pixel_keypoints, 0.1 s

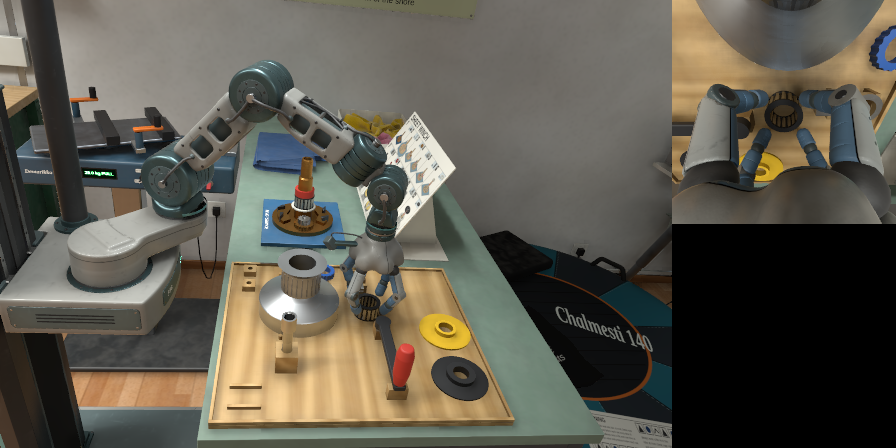R 70 157 1065, -10 86 50, 64 -33 70, 62, tips 0 -41 158, 40 0 158, 0 40 157, -40 0 158. Base. Camera 1550, 10 -86 -50

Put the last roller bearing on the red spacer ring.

R539542503519625501543598505i500500500m500501500r500500500 B500500500
